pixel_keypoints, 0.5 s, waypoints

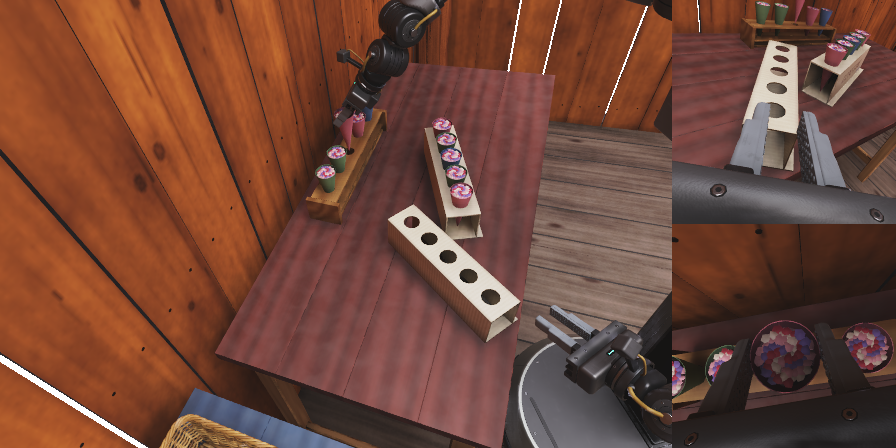R 16 -280 1172, -47 41 78, 32 -75 58, 50. L 362 160 772, -50 -45 74, 84 -46 28, 24. Base. Camera 899, -12 -65 -75

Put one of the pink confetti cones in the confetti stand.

R548263408519336400519312403 L779712500721630500702650500 B500500500
